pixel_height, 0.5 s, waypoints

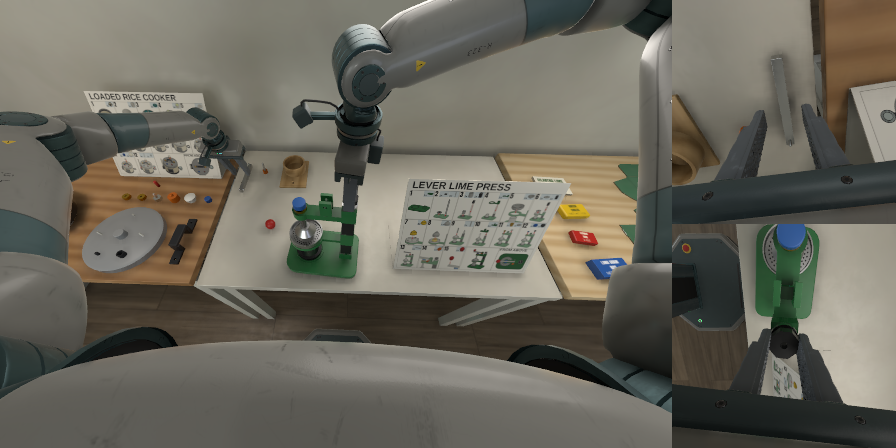R 33 391 312, 0 100 0, 20 0 98, 32. L -377 641 649, 2 97 26, -100 0 6, 45. Base. Camera 702, 0 85 53, 100 0 0

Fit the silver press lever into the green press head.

R350198310500645500468 L240170060 B500500500
